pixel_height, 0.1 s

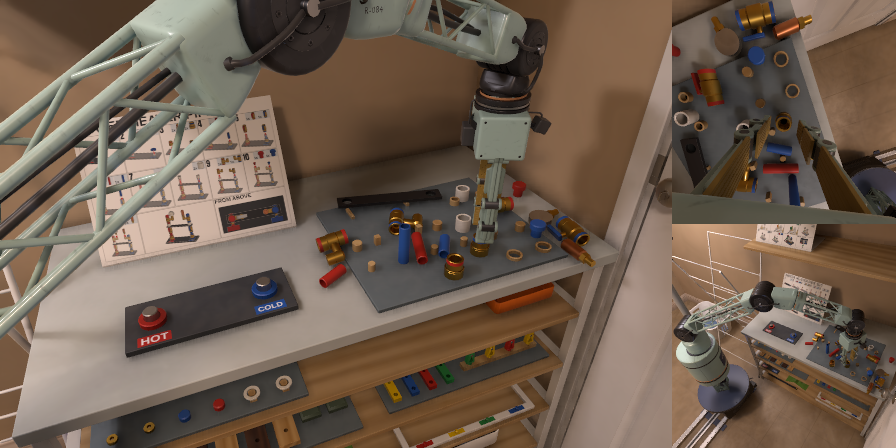R 268 541 799, 0 100 0, -15 0 -99, 53. Base. Camera 623, -2 55 83, 100 4 0

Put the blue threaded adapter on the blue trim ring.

R482223079500500499500 B500500500
